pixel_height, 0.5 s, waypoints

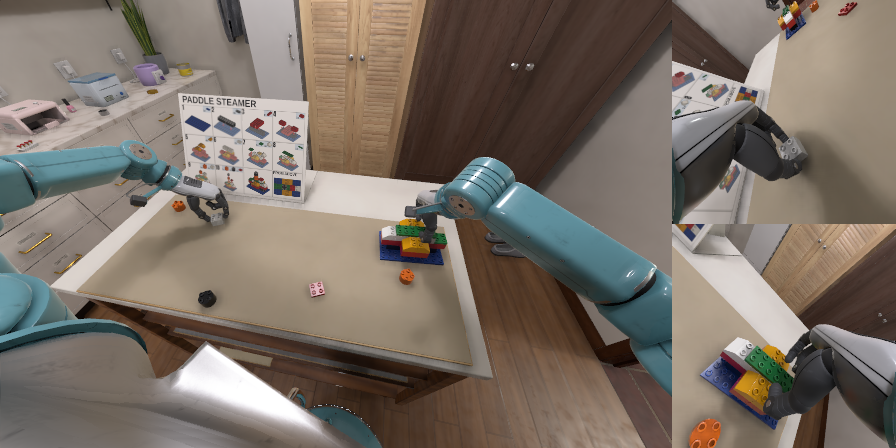R 202 400 360, 1 100 -2, 9 2 100, 24, tips 17 18 109, 17 71 108, 6 43 74. L -352 465 468, 0 100 0, -95 0 -31, 18, tips 15 -23 124, 16 -69 126, 6 -43 75. Base. Head 27 47. Camera 496, 0 73 68, 100 0 0

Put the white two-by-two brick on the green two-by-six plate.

R449257119501460501494t500506498i500499500m500500501 L215213041500500500482t502479494i503521493m500500497 B500500500 E499500
